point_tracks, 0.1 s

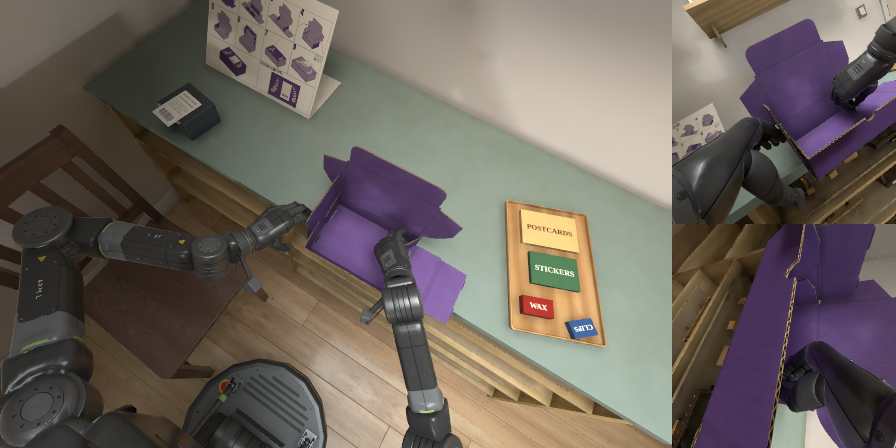R 159 72 825, 50 -4 86, -55 -78 28, 0, tips 14 41 123, 21 55 125, 3 53 124, -12 66 121, -31 79 111. L -89 22 788, 44 14 89, -61 77 18, 75, tips 15 -1 124, 20 -90 126, 4 -92 125, -12 -93 122, -27 -93 108. Base. Camera 1602, 5 -40 -91
0: (379.1, 257.5, 0.722)
1: (399.6, 254.4, 0.822)
2: (394.9, 248.1, 0.828)
3: (0.014, 0.041, 0.123)
4: (0.021, 0.055, 0.125)
5: (0.003, 0.053, 0.124)
6: (-0.012, 0.066, 0.121)
7: (-0.031, 0.079, 0.111)
10: (267.9, 225.5, 0.682)
11: (287.4, 246.6, 0.797)
12: (310.1, 216.8, 0.780)
13: (0.015, -0.001, 0.124)
14: (0.020, -0.090, 0.126)
15: (0.004, -0.092, 0.125)
16: (-0.012, -0.093, 0.122)
17: (-0.027, -0.093, 0.108)
base: (0.000, 0.000, 0.000)

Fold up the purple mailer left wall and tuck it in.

0: (378.9, 258.2, 0.728)
1: (399.0, 255.6, 0.829)
2: (394.3, 249.3, 0.835)
3: (0.020, 0.061, 0.114)
4: (0.021, 0.049, 0.123)
5: (0.005, 0.041, 0.117)
6: (-0.012, 0.065, 0.121)
10: (271.5, 230.7, 0.674)
11: (291.6, 247.5, 0.793)
12: (312.2, 215.6, 0.772)
13: (0.015, -0.002, 0.124)
14: (0.022, -0.094, 0.126)
15: (0.004, -0.091, 0.125)
16: (-0.012, -0.092, 0.122)
